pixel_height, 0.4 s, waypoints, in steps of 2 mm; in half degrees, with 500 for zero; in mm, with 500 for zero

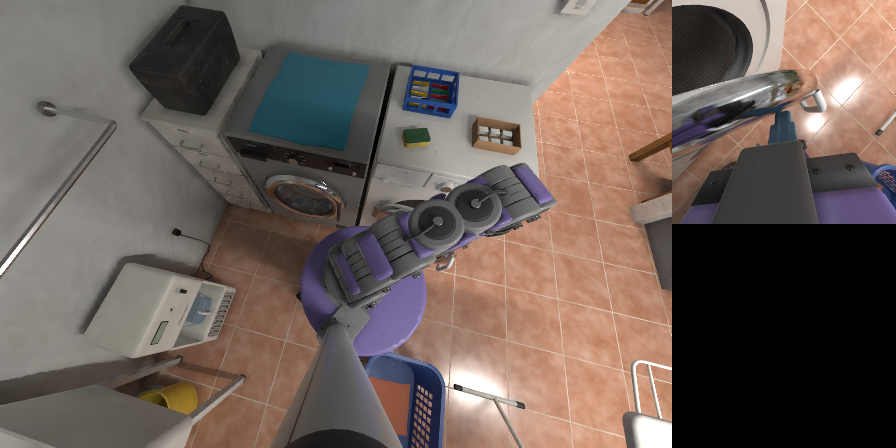R 461 961 267, 45 87 19, 62 -15 -77, 0. Camera 1560, 0 93 36, 100 0 0

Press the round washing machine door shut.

R448231300498483497500
